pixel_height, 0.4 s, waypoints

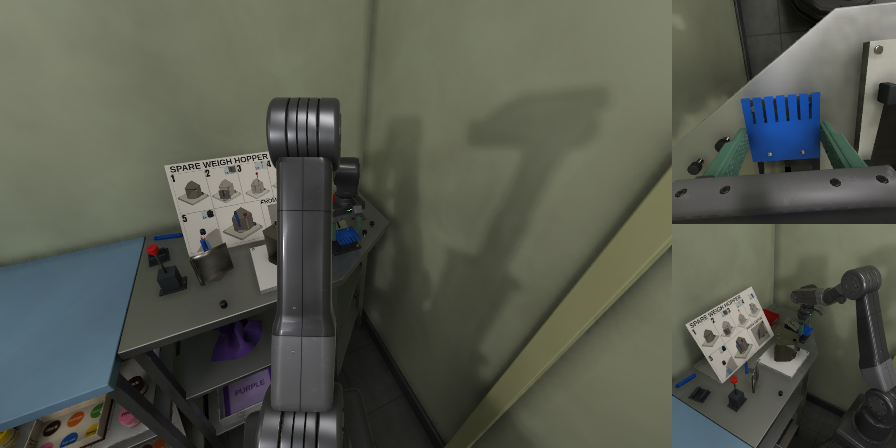R 32 537 685, 0 100 0, -92 0 -40, 77. Base. Camera 601, 0 59 81, 100 0 0

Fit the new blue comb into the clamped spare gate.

R345233059500500500495
